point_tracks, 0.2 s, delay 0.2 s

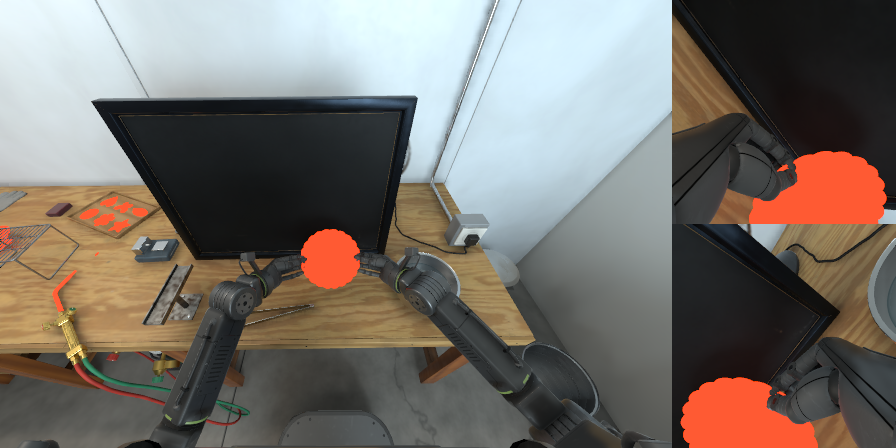R 63 91 612, -93 -17 33, 34 -8 94, 0, tips 14 33 104, 20 44 106, 3 43 105, -11 44 103, -23 39 92. L -91 96 607, 90 -23 38, 40 6 -92, 0, tips 12 -36 103, 17 -46 105, 2 -46 105, -11 -46 102, -24 -43 91. Base. Head 0 46. Camera 1431, 0 -70 -72
0: (403.1, 266.8, 0.573)
1: (357.0, 257.2, 0.603)
2: (358.8, 255.6, 0.622)
3: (0.014, 0.033, 0.104)
4: (0.020, 0.044, 0.106)
5: (0.003, 0.043, 0.105)
6: (-0.011, 0.044, 0.103)
7: (-0.023, 0.039, 0.092)
10: (255.7, 271.9, 0.562)
11: (302.4, 259.0, 0.598)
12: (300.5, 257.5, 0.616)
13: (0.012, -0.036, 0.103)
14: (0.017, -0.046, 0.105)
15: (0.002, -0.046, 0.105)
16: (-0.011, -0.046, 0.102)
17: (-0.024, -0.043, 0.091)
base: (0.000, 0.000, 0.000)
head: (-0.001, 0.799)

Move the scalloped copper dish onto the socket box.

0: (405.0, 267.0, 0.570)
1: (358.6, 257.4, 0.601)
2: (360.5, 255.8, 0.620)
3: (0.013, 0.049, 0.098)
4: (0.016, 0.030, 0.101)
5: (0.004, 0.039, 0.103)
6: (-0.011, 0.042, 0.102)
7: (-0.022, 0.039, 0.092)
10: (258.3, 272.2, 0.560)
11: (305.0, 259.2, 0.596)
12: (303.0, 257.8, 0.614)
13: (0.013, -0.048, 0.098)
14: (0.017, -0.035, 0.102)
15: (0.003, -0.039, 0.102)
16: (-0.010, -0.043, 0.101)
17: (-0.023, -0.043, 0.091)
head: (-0.003, 0.799)
